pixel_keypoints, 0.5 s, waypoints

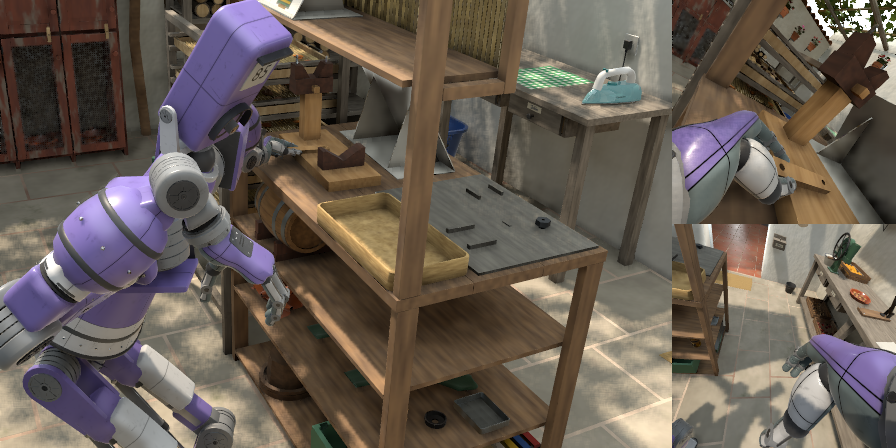R -141 112 1125, -22 77 59, 98 19 11, 80, tips 15 -1 124, 21 95 125, 4 94 125, -12 95 122. L -118 -219 2277, 89 11 45, 37 43 -83, 8, tips 14 -31 123, 17 -63 125, 6 -44 69, -10 -40 61. Base. Camera 864, 5 -90 -44

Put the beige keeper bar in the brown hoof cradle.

R416519500369604500437622500t500500500i500500500m500500500r500500500 L422363494461375496459372493t506476491i503524490m500500494r500499496 B500500500
